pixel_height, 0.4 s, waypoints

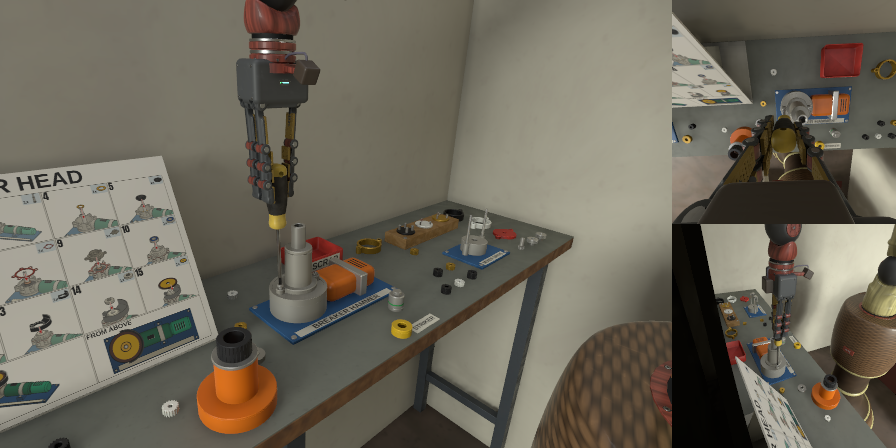R -87 177 616, 0 100 0, 74 0 67, 31. Camera 411, 1 36 93, 100 -3 0

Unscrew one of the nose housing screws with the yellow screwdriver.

R274188231501394500491
